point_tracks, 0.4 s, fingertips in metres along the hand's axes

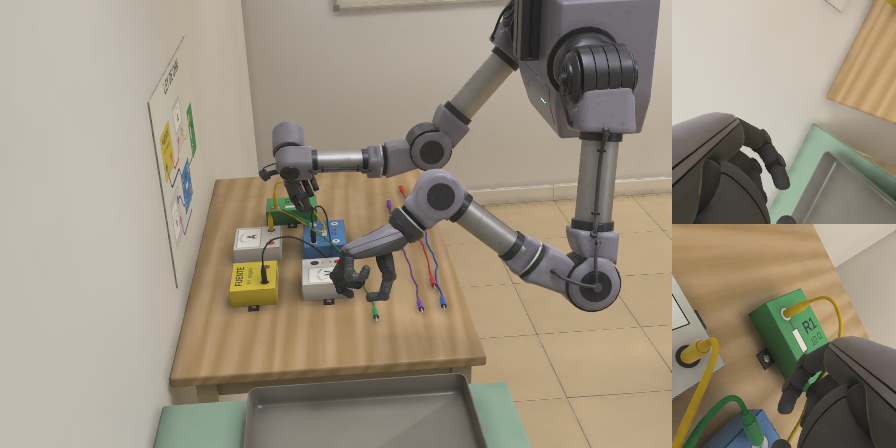R -70 -29 2065, 39 88 28, -25 -19 95, 10, tips 15 28 108, 22 64 110, 5 43 74, -11 40 66, -27 37 60. L 37 128 1404, -14 99 4, 98 15 -16, 10, tips 15 -29 108, 22 -64 109, 5 -44 74, -11 -40 66, -27 -38 59. Base. Camera 918, -6 -90 -42
0: (285.8, 167.0, 2.031)
1: (307.4, 212.2, 2.050)
2: (304.7, 210.0, 2.079)
3 thumb: (0.015, 0.028, 0.108)
4 index: (0.022, 0.064, 0.110)
5 middle: (0.005, 0.043, 0.074)
6 ring: (-0.011, 0.040, 0.066)
7 little: (-0.027, 0.037, 0.060)
10: (368.0, 228.8, 1.399)
11: (366.6, 302.1, 1.401)
12: (348.5, 299.1, 1.406)
13 thumb: (0.015, -0.029, 0.108)
14 index: (0.022, -0.064, 0.109)
15 middle: (0.005, -0.044, 0.074)
16 ring: (-0.011, -0.040, 0.066)
17 little: (-0.027, -0.038, 0.059)
base: (0.000, 0.000, 0.000)

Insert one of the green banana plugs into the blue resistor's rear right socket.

0: (280.7, 176.9, 2.029)
1: (303.2, 221.7, 2.048)
2: (301.0, 219.2, 2.077)
4 index: (0.022, 0.064, 0.109)
5 middle: (0.005, 0.043, 0.075)
6 ring: (-0.012, 0.040, 0.065)
7 little: (-0.027, 0.038, 0.059)
10: (368.1, 228.9, 1.399)
11: (366.7, 302.2, 1.401)
12: (348.5, 299.2, 1.406)
13 thumb: (0.014, -0.028, 0.108)
14 index: (0.023, -0.065, 0.109)
16 ring: (-0.012, -0.040, 0.065)
